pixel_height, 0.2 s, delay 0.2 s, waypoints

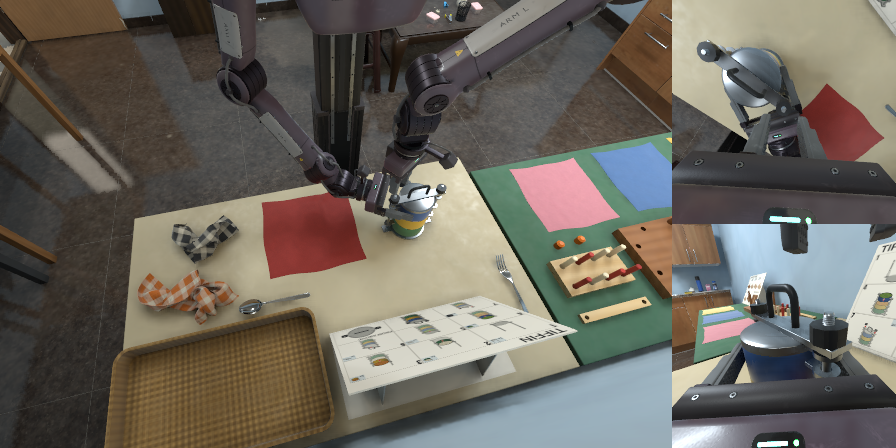R 215 724 498, 95 0 -30, -30 0 -95, 95. L 159 621 478, 0 100 0, -67 0 -74, 33. Base. Camera 844, 1 86 51, 100 -1 0

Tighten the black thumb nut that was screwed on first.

R411201120500499500495 L402182224500451500500 B500500500
